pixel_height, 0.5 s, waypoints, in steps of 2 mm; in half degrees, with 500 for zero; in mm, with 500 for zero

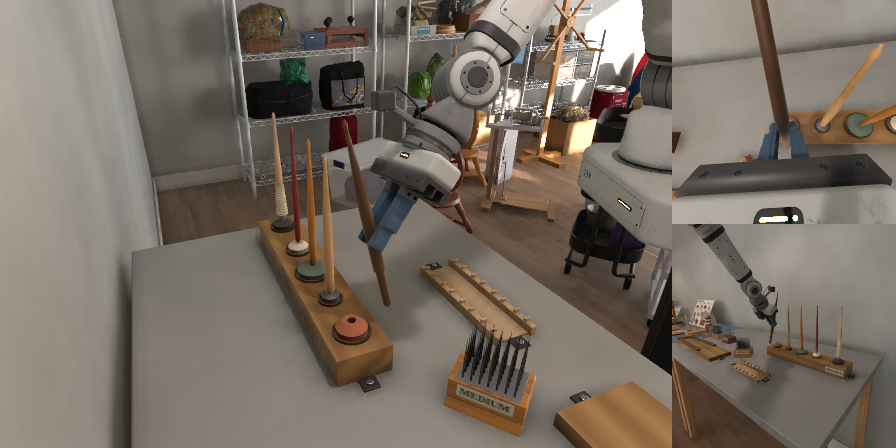R 41 279 510, -53 77 -36, -45 11 89, 14. Camera 1258, -1 45 89, 100 3 0

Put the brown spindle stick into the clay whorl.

R351244490503507524486
